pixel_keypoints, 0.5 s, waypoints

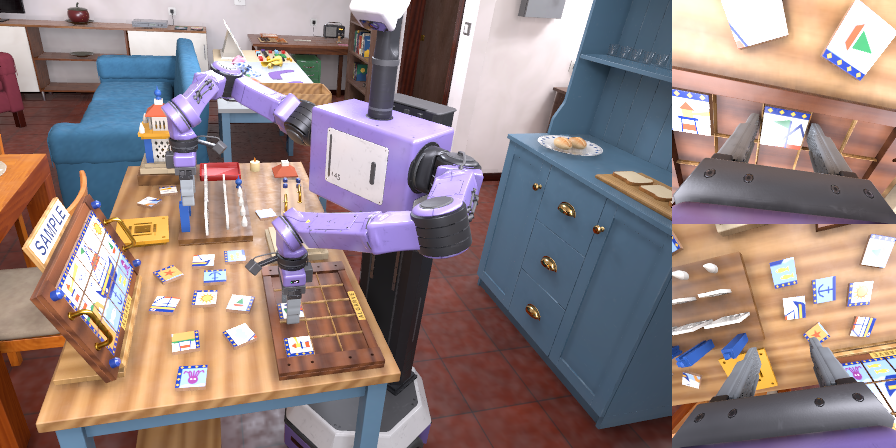R -379 -76 1227, -6 88 47, 23 47 -85, 67. L -106 195 1107, -7 88 48, -23 -48 85, 67. Base. Camera 733, 6 -88 -48

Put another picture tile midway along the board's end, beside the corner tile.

R349389500354444500353466500 L445550481439599481450633483 B500500500
